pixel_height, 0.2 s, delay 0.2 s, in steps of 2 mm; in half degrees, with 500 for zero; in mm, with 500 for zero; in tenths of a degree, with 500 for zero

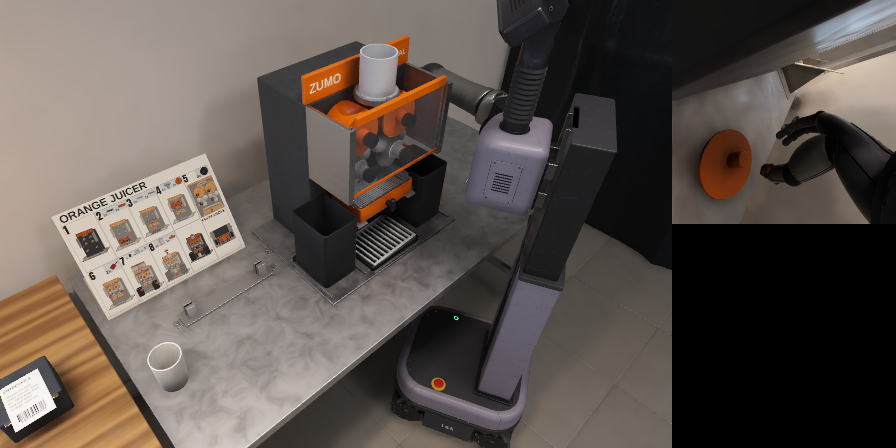R -56 969 1437, -38 92 9, -67 -21 -71, 38, tips 13 15 105, 20 65 105, 5 65 105, -9 34 55. Base. Camera 1775, 0 68 74, 100 0 0

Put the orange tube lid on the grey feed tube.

R321160380500500500502t500499500i500500500m500500500r500500500 B500500500
